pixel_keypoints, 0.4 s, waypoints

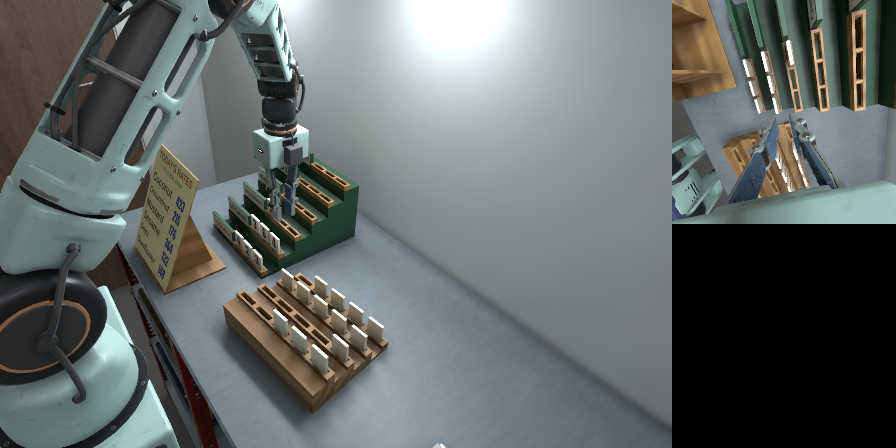R -116 -34 883, -5 81 59, 75 -36 56, 22. Base. Camera 1511, 5 -81 -58

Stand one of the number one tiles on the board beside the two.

R466485387458566393474553398 B500500500
